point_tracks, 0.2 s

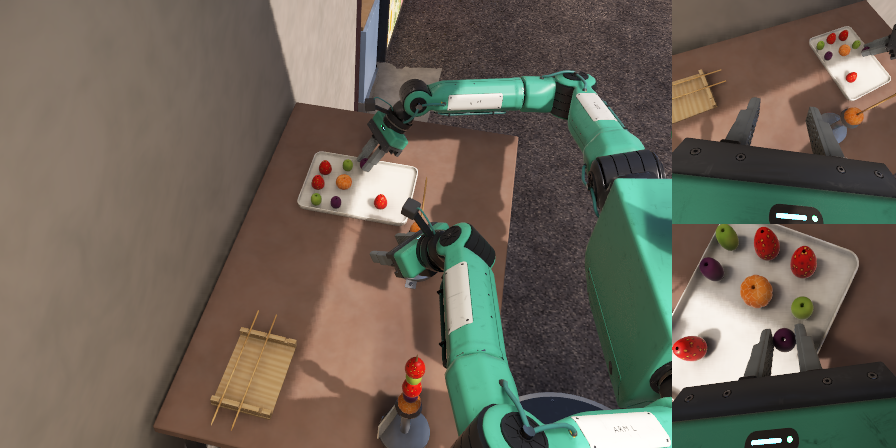R 73 -154 1725, -56 69 46, -35 -70 62, 25. L 97 43 1255, -50 0 86, 75 -49 44, 53. Base. Camera 1228, 0 -66 -75
0: (392.5, 125.1, 1.669)
1: (367.4, 167.3, 1.711)
2: (360.6, 155.7, 1.739)
10: (429.5, 249.2, 1.151)
11: (402.7, 236.8, 1.271)
12: (373.9, 257.2, 1.239)
base: (0.000, 0.000, 0.000)

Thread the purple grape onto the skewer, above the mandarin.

0: (395.1, 113.1, 1.636)
1: (370.5, 157.1, 1.676)
2: (362.8, 146.0, 1.702)
10: (429.7, 249.3, 1.151)
11: (402.8, 236.9, 1.271)
12: (374.0, 257.3, 1.239)
